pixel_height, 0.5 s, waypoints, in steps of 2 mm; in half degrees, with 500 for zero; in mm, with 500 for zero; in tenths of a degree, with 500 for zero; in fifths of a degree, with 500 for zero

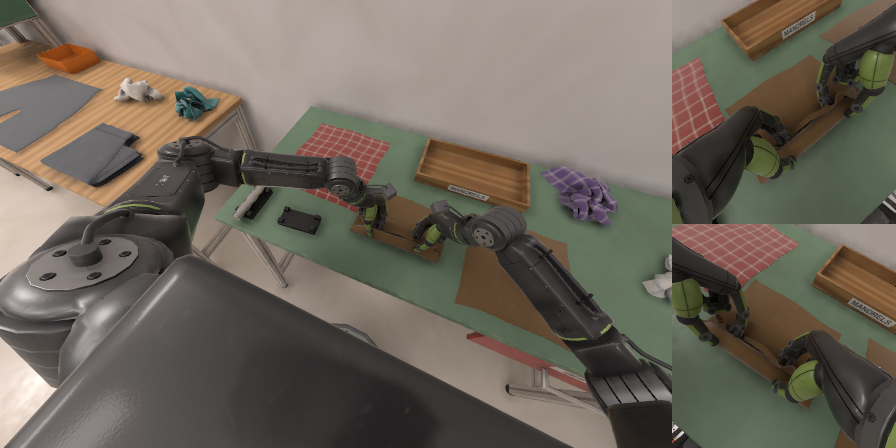R 219 545 278, -40 90 -17, 19 26 95, 22, tips 15 28 125, 24 65 125, 7 65 125, -10 40 66, -21 39 59. L 109 545 324, 12 90 -42, -60 -27 -75, 23, tips 15 -27 125, 24 -65 125, 7 -65 125, -10 -40 66, -22 -39 60. Base. Head 25 58. Camera 1427, 0 85 53, 100 0 0

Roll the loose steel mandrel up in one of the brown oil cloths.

R416240440478500511499t500500500i500500500m500500500r500500499l500500500 L374226441478500509499t499499500i500500500r500499500l500500502 B500500500 E495500
